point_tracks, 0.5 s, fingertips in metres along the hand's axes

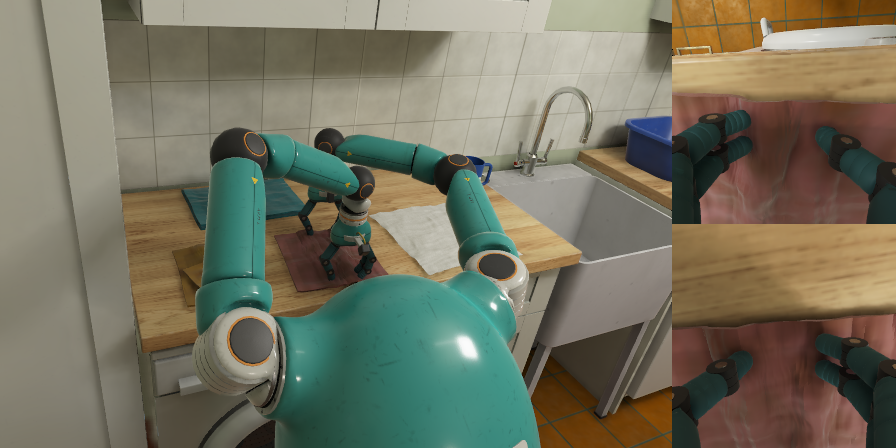R -33 14 1400, -8 86 50, 95 -9 30, 49, tips 0 -34 145, 12 32 147, -12 32 147. L 22 110 1250, -9 83 56, -95 10 -30, 49, tips 0 34 146, 12 -33 146, -12 -33 146. Camera 738, 10 -86 -49
0: (325.2, 186.4, 1.340)
1: (309.0, 229.7, 1.390)
2: (334.8, 227.2, 1.410)
3 thumb: (0.000, -0.034, 0.145)
4 index: (0.012, 0.032, 0.147)
5 middle: (-0.012, 0.032, 0.147)
10: (350.4, 228.2, 1.183)
11: (330.3, 273.3, 1.240)
12: (359.1, 269.5, 1.261)
13 thumb: (0.000, 0.034, 0.146)
14 index: (0.012, -0.033, 0.146)
15 middle: (-0.012, -0.033, 0.146)

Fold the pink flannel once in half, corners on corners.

0: (325.0, 187.5, 1.341)
1: (308.8, 230.7, 1.391)
2: (334.7, 228.2, 1.411)
4 index: (0.012, 0.033, 0.146)
5 middle: (-0.012, 0.033, 0.146)
10: (350.1, 229.4, 1.184)
11: (329.9, 274.4, 1.241)
12: (358.8, 270.5, 1.262)
14 index: (0.012, -0.033, 0.147)
15 middle: (-0.012, -0.033, 0.147)
